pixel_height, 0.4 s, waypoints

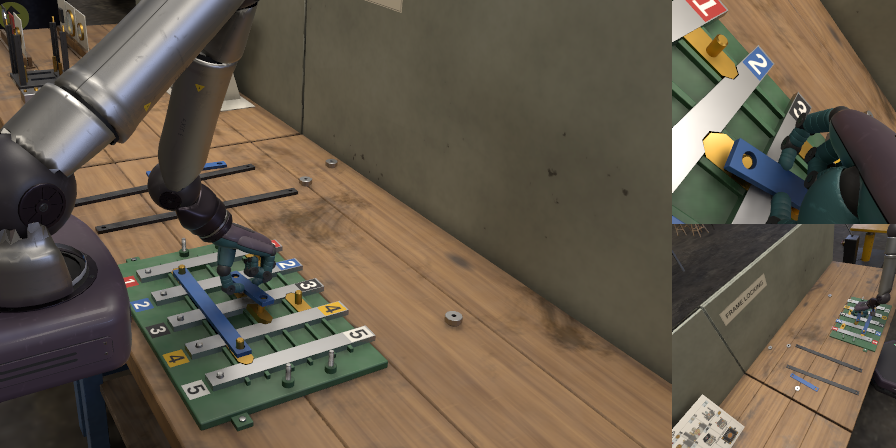R -108 660 1048, 9 98 -15, 83 1 56, 9, tips 16 29 107, 23 62 109, 6 45 63, -10 43 56, -22 41 51. Base. Camera 702, 2 45 89, 100 -5 0

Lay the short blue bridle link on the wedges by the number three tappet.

R249286051503506495491t503514492i499483489m500499500r500500500l501498501
